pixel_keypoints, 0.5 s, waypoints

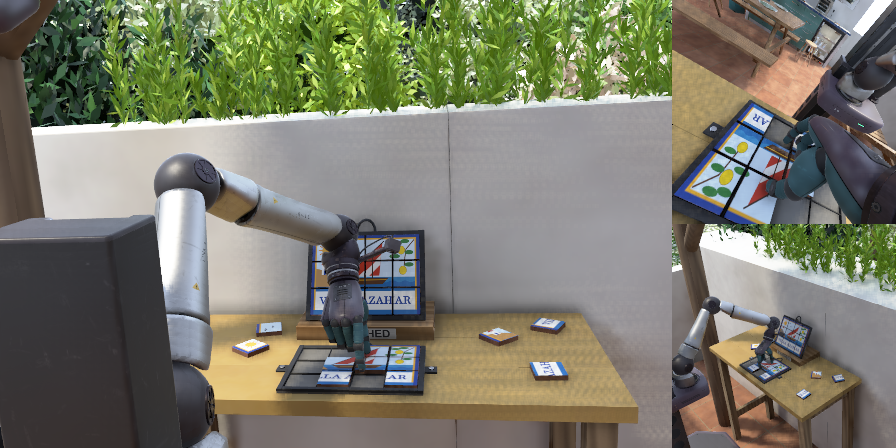R 50 237 1172, 24 96 15, -16 19 -97, 42, tips 14 8 124, 14 85 125, 6 44 66, -10 42 58, -22 41 52. Base. Camera 500, -6 -98 -20

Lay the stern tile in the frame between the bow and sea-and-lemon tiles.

R509587498527671501524692496t501498500i501502500m500500508r500500506l500498505 B500500500
